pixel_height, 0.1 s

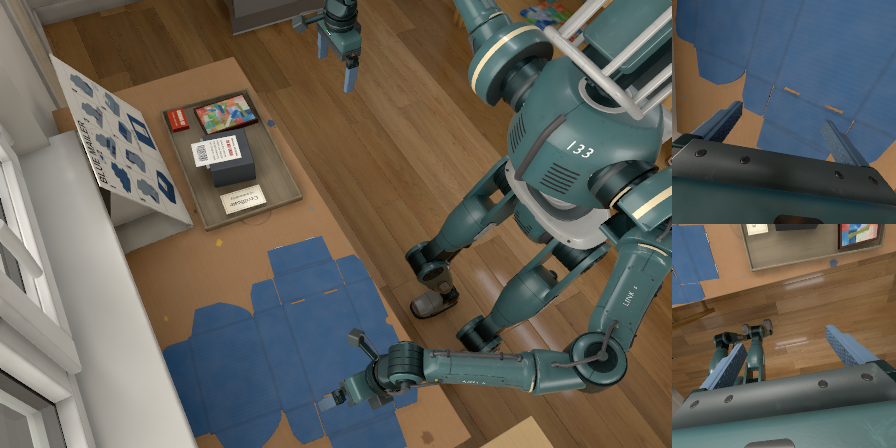R 53 832 926, 0 100 0, -48 0 88, 110. L 94 1075 276, -39 92 -1, 82 35 45, 110. Base. Camera 1156, 5 85 53, 100 -6 0

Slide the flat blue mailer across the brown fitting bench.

R333068320498501500500 L348393081 B500500500
